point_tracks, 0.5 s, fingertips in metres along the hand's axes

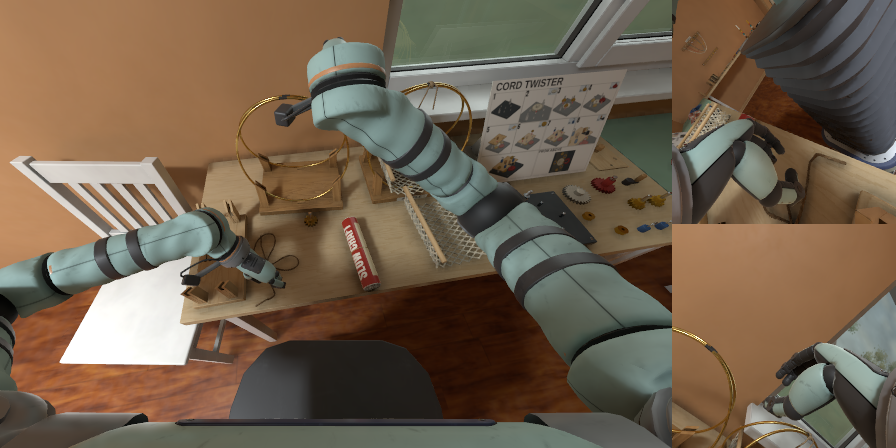R -2 -239 408, 0 -6 100, -2 -100 -6, 26, tips 13 20 104, 18 59 106, 4 59 105. L -160 140 554, -6 53 85, -96 -25 8, 14, tips 14 -21 90, 14 -58 91, 5 -37 62. Base. Head 0 50. Camera 1357, 0 -54 -84
0: (332.9, 33.6, 0.289)
1: (334.1, 98.7, 0.410)
2: (333.4, 71.1, 0.407)
3 thumb: (0.013, 0.020, 0.104)
4 index: (0.018, 0.059, 0.106)
5 middle: (0.004, 0.059, 0.105)
10: (255.4, 263.0, 0.452)
11: (260.1, 280.7, 0.555)
12: (273.6, 284.6, 0.552)
13 thumb: (0.014, -0.021, 0.090)
14 index: (0.014, -0.058, 0.091)
15 middle: (0.005, -0.037, 0.062)
base: (0.000, 0.000, 0.000)
head: (0.000, 0.873)

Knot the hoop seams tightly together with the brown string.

0: (332.9, 33.6, 0.288)
1: (334.1, 98.7, 0.410)
2: (333.4, 71.0, 0.407)
3 thumb: (0.013, 0.020, 0.105)
4 index: (0.018, 0.059, 0.105)
10: (257.2, 276.5, 0.464)
11: (261.6, 291.1, 0.567)
12: (274.7, 295.0, 0.564)
13 thumb: (0.015, -0.021, 0.090)
